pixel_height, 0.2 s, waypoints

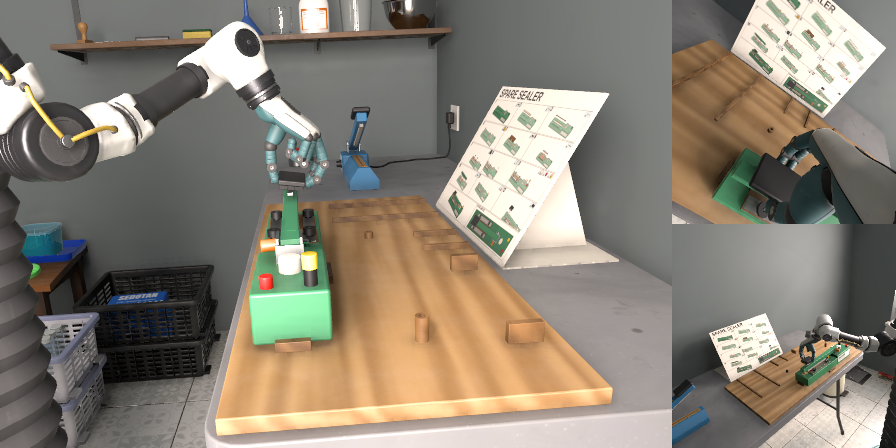R -82 171 920, -15 99 6, 99 15 7, 41, tips 15 18 124, 24 74 125, 7 74 126, -10 43 56, -22 42 51. Base. Camera 315, -1 27 96, 100 5 0

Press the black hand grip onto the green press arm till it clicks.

R292179140501500504485t501519496i498491498m500490497r500500500l500500500 B500500500
